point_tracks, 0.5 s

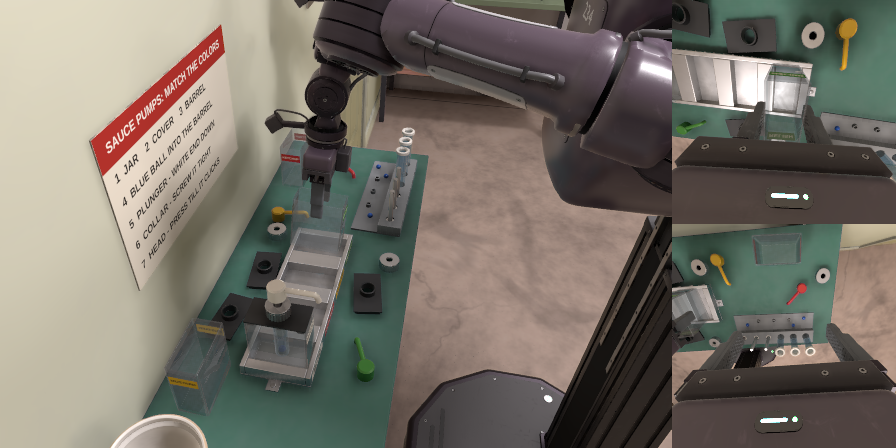R 19 -293 1061, 0 78 63, 20 -62 76, 110. L -28 -38 955, -8 82 57, 21 -55 81, 48. Base. Camera 1434, 0 -77 -63
0: (345.5, 13.9, 0.985)
1: (338.4, 89.6, 1.012)
2: (350.4, 62.9, 1.110)
10: (323.9, 140.9, 0.887)
11: (323.7, 192.2, 0.983)
12: (315.1, 211.7, 0.928)
base: (0.000, 0.000, 0.000)

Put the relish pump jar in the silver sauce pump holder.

0: (345.5, 13.9, 0.986)
1: (338.5, 89.6, 1.012)
2: (350.5, 62.9, 1.111)
10: (324.6, 147.1, 0.893)
11: (324.1, 197.6, 0.988)
12: (316.3, 216.4, 0.936)
